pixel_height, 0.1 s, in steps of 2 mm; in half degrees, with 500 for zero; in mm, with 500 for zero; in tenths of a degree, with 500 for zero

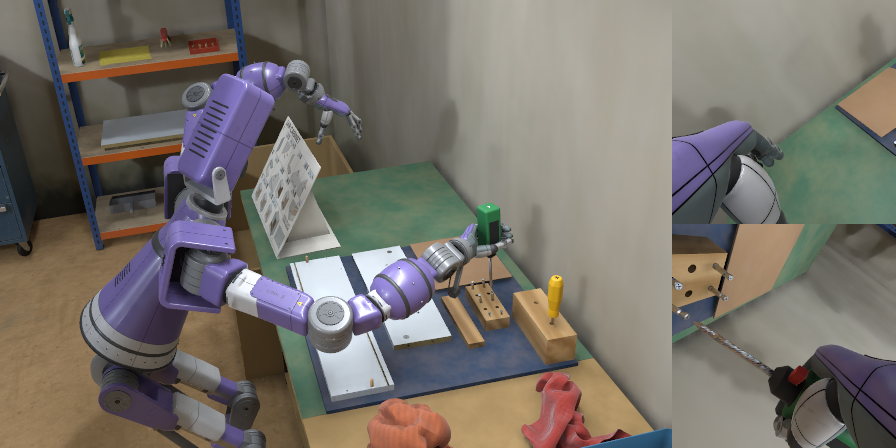R 351 953 1569, 99 2 13, -13 10 99, 0, tips 15 43 120, 20 56 120, 3 47 121, -12 52 118. L -47 871 2057, 0 100 0, -98 0 -19, 96, tips 15 12 123, 21 -106 124, 4 -106 125, -13 -107 122. Base. Camera 1999, -3 49 87, 100 6 0

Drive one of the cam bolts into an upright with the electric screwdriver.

R507240523500500500500t502533481i501486495m502492496r500498499 L338137564 B500500500
